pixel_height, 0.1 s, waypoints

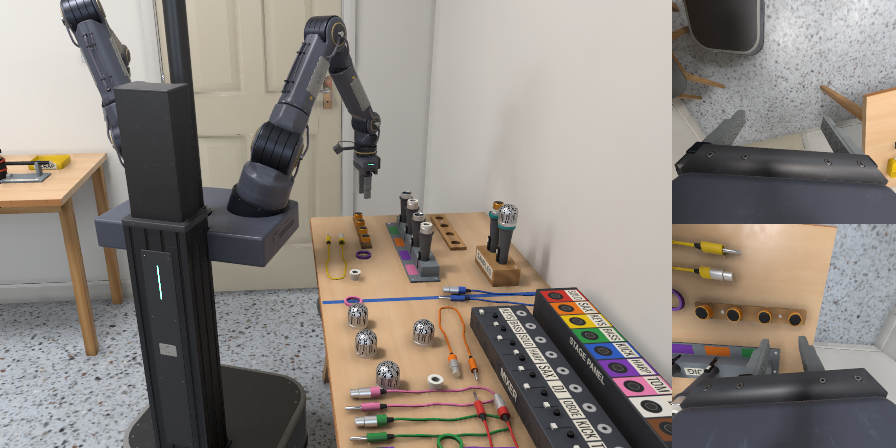R 91 623 1762, 0 100 -1, -25 1 97, 41. L -681 447 1893, 0 100 0, -96 0 27, 110. Base. Camera 734, 0 38 92, 100 0 0

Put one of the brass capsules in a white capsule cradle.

R358200074500479500500 L125126288 B500500500
